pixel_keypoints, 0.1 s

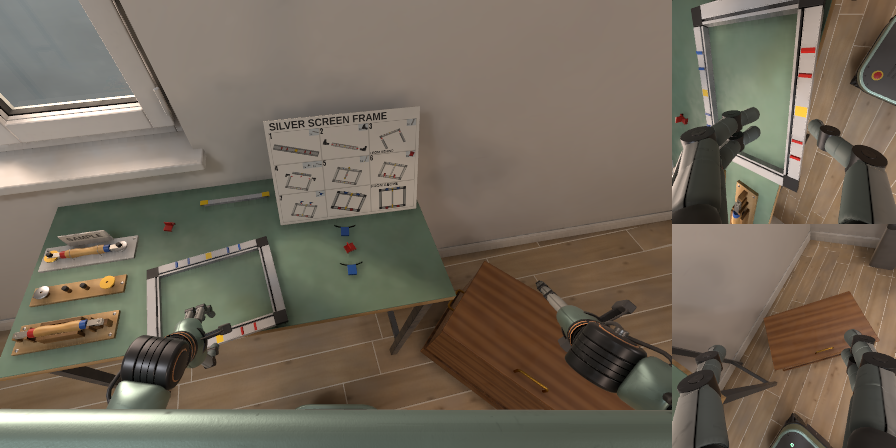R 485 185 656, 46 0 89, 63 71 -33, 126, tips 0 -75 146, 12 74 147, -12 74 147. L -281 240 711, -5 14 99, 32 94 -12, 53, tips 0 36 146, 12 -35 147, -12 -34 146. Base. Head 0 56. Camera 801, 0 -56 -83

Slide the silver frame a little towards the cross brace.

R746658501704590501765675501t500500500i500500500m500500500 L353670509378683503370634509t500500500i500500500m500500500 B500500500
